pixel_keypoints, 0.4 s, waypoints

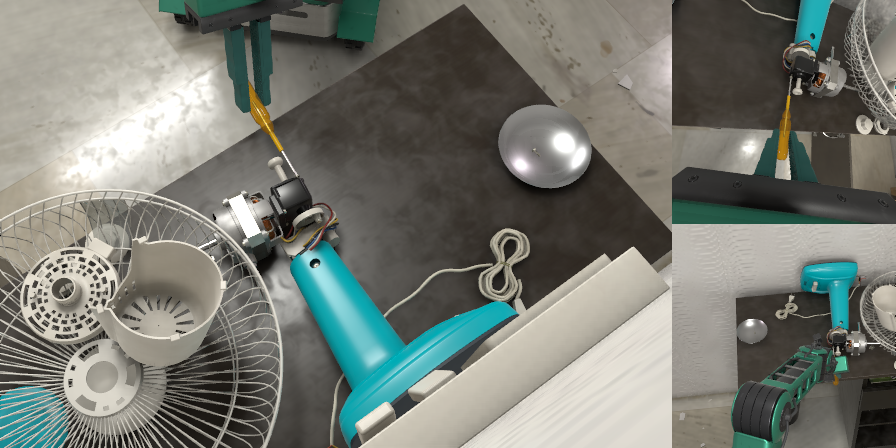R -106 -162 962, 0 72 69, -85 36 -38, 17. Camera 901, 0 -35 -94

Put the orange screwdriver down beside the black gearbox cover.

R454180545424313501413311499
